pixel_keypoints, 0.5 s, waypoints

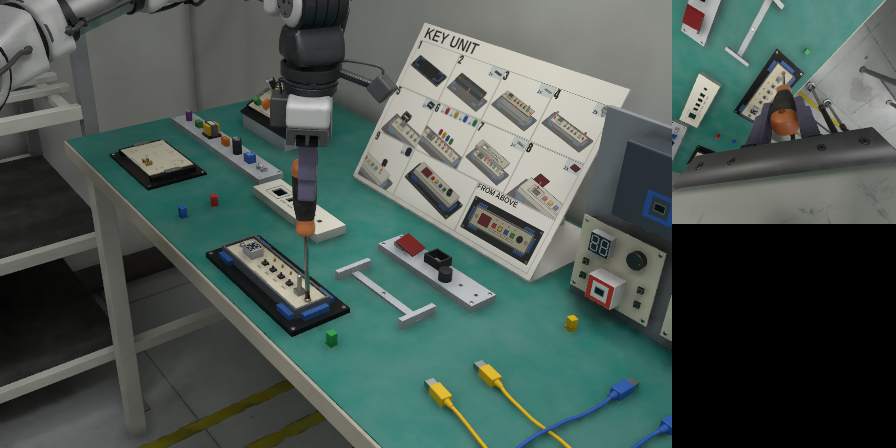R -35 -50 913, -5 87 49, -2 49 -87, 31. Base. Camera 602, 2 -87 -49

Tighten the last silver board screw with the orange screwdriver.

R473302500487437486456445519
